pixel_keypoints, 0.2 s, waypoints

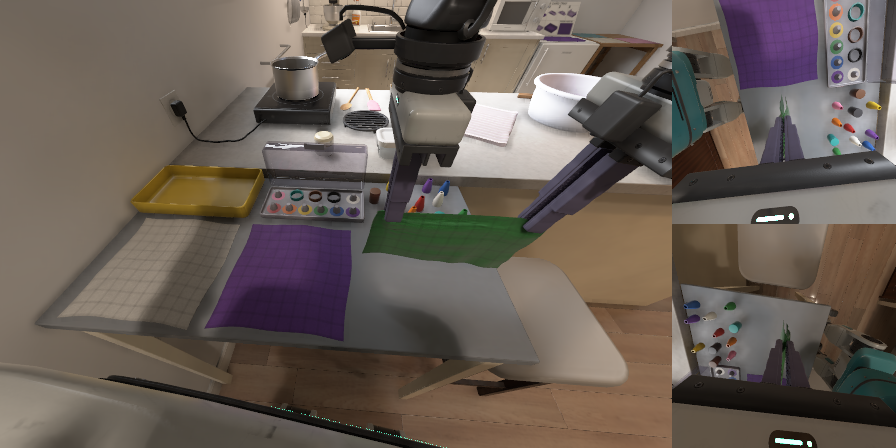R 286 -6 322, -14 66 74, -7 74 -67, 8. L 86 -20 332, 0 67 74, 8 -74 67, 4. Base. Head 10 48. Camera 424, 0 -67 -74

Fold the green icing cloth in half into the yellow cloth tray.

R788377500693484495701501505 L577361500556469504557489495 B500500501
